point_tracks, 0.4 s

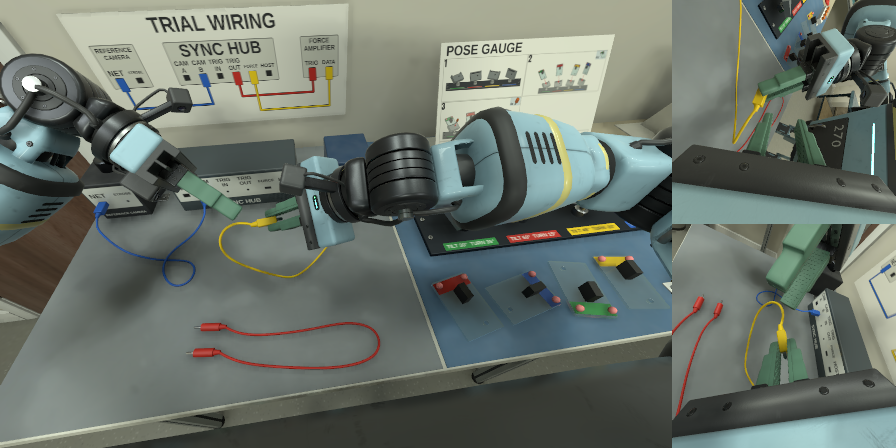R -92 -7 409, -77 20 61, -22 -97 4, 11. L -141 -20 356, 77 57 29, 33 3 -94, 32. Base. Head -8 50. Camera 460, 0 -64 -77
0: (335.4, 198.2, 0.336)
1: (277.3, 228.3, 0.408)
2: (273.0, 208.7, 0.409)
10: (141.5, 150.4, 0.322)
11: (228.6, 207.9, 0.332)
12: (230.4, 208.6, 0.381)
base: (0.000, 0.000, 0.000)
head: (-0.136, 0.880)

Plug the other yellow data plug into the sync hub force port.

0: (341.2, 204.1, 0.300)
1: (273.5, 227.2, 0.372)
2: (269.1, 213.5, 0.369)
10: (142.2, 162.2, 0.330)
11: (229.2, 213.3, 0.336)
12: (232.9, 212.8, 0.386)
